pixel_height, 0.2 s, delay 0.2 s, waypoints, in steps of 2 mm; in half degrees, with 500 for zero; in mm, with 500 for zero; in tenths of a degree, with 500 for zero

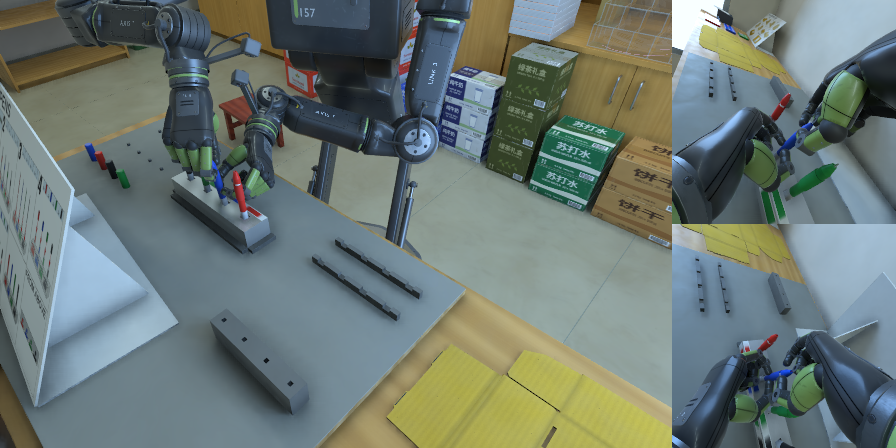R -216 419 614, 2 100 4, 6 4 -100, 7, tips 17 31 107, 18 63 108, 7 44 73, -10 41 64, -22 40 57. L -217 463 611, -71 39 -59, -64 0 77, 1, tips 18 -35 106, 19 -56 108, 7 -45 62, -11 -43 56, -22 -41 51. Base. Camera 1361, -2 66 75, 100 3 0

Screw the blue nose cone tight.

R214172471497417496501t499500499i500500500m500500500r500500502l500500501 L218193449500501500499t501489495i503513492m500500500r501501500l501501502 B500500501
